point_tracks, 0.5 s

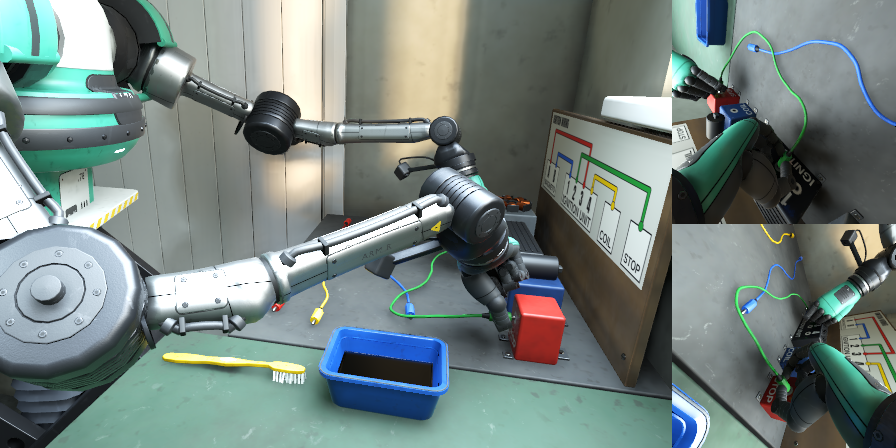R 215 123 558, 49 85 20, 13 -29 95, 3, tips 20 33 106, 20 58 108, 6 45 63, -10 43 56, -22 42 51. L 267 48 785, 59 67 45, 26 -68 69, 3, tips 19 -33 106, 18 -58 108, 7 -45 63, -10 -43 55, -22 -42 51. Base. Camera 329, 1 -95 -32
0: (462.4, 240.0, 0.534)
1: (505.3, 323.9, 0.547)
2: (501.1, 314.8, 0.569)
3: (0.020, 0.033, 0.106)
4: (0.020, 0.058, 0.108)
5: (0.006, 0.045, 0.063)
6: (-0.010, 0.043, 0.056)
7: (-0.022, 0.042, 0.051)
10: (452.5, 203.5, 0.731)
11: (483.9, 245.2, 0.793)
12: (483.7, 254.6, 0.777)
13: (0.019, -0.033, 0.106)
14: (0.018, -0.058, 0.108)
15: (0.007, -0.045, 0.063)
16: (-0.010, -0.043, 0.055)
17: (-0.022, -0.042, 0.051)
base: (0.000, 0.000, 0.000)

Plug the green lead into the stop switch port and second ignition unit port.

0: (445.8, 240.8, 0.545)
1: (490.8, 324.5, 0.551)
2: (488.0, 314.5, 0.575)
3: (0.019, 0.032, 0.107)
4: (0.020, 0.062, 0.108)
5: (0.006, 0.044, 0.068)
6: (-0.010, 0.041, 0.058)
7: (-0.022, 0.041, 0.053)
10: (440.6, 206.4, 0.736)
11: (475.0, 244.8, 0.799)
12: (475.2, 255.7, 0.780)
13: (0.019, -0.030, 0.107)
14: (0.018, -0.061, 0.108)
15: (0.007, -0.044, 0.065)
16: (-0.010, -0.042, 0.057)
17: (-0.022, -0.041, 0.052)
